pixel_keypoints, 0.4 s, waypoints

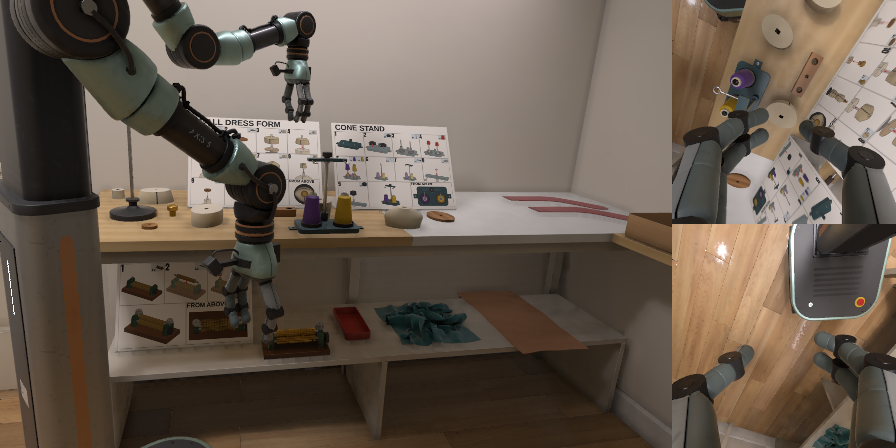R -134 164 812, -6 96 27, -68 -24 69, 59, tips 0 -39 145, 12 38 146, -12 38 146. L -112 -300 1386, -6 96 27, -60 -25 76, 30, tips 0 24 146, 12 -23 146, -12 -23 147. Base. Camera 1151, 6 -96 -27

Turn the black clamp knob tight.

done
